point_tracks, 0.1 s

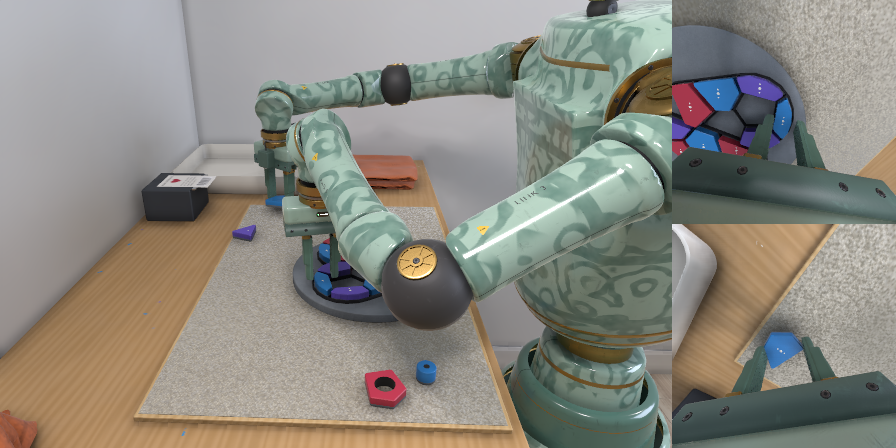R -126 -64 1124, 1 91 41, 75 27 -61, 47. L -23 73 790, 1 91 42, -99 8 -15, 28. Base. Camera 454, -1 -91 -41
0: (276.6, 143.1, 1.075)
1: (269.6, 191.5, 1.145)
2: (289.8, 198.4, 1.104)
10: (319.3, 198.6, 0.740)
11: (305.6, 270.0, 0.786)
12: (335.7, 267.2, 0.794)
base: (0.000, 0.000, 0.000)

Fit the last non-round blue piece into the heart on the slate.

0: (278.3, 128.5, 1.052)
1: (271.5, 179.6, 1.116)
2: (291.2, 184.5, 1.086)
10: (320.8, 182.3, 0.721)
11: (306.9, 256.7, 0.767)
12: (337.4, 253.4, 0.776)
